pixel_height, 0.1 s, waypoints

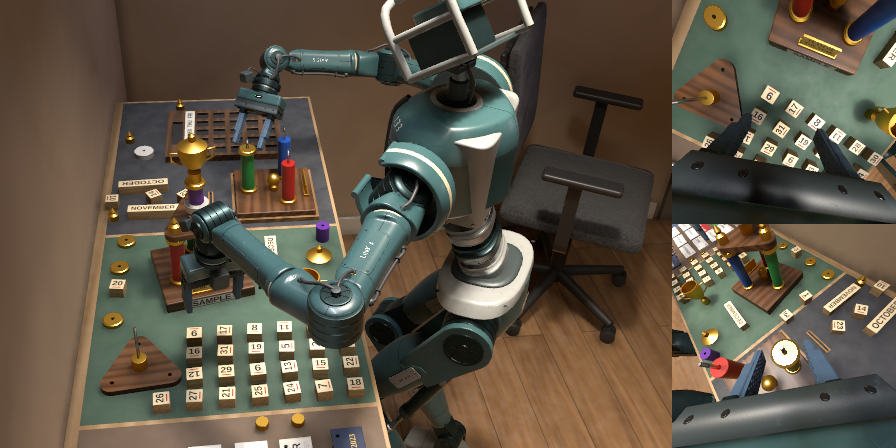R -167 1039 1692, -26 71 -66, -93 0 37, 54. L -192 1070 1170, -7 99 15, 89 0 45, 86. Base. Camera 1202, 2 60 80, 100 -4 0

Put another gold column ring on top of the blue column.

R256122195500501500500 L181297114510486506472 B501500500
